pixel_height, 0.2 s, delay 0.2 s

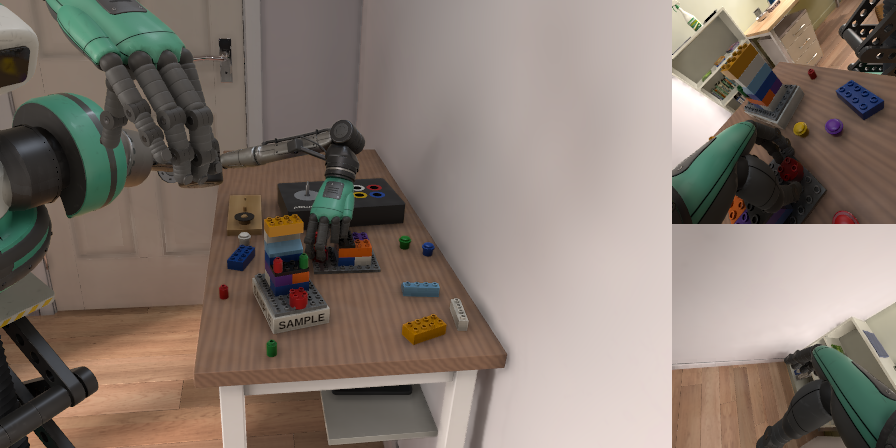R -149 151 462, 0 100 0, 85 0 -53, 96, tips 15 -12 123, 21 106 124, 4 106 125, -13 107 122, -28 104 102. L -11 507 963, -4 100 1, 22 0 97, 34, tips 17 -21 125, 28 -70 126, 6 -70 125, -10 -42 57, -22 -41 51. Base. Camera 537, 2 43 90, 100 -4 0

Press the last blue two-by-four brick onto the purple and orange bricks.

R155148385 L305235056500500499525t498512500i496485500m501483501r500501509l501502507 B500500500
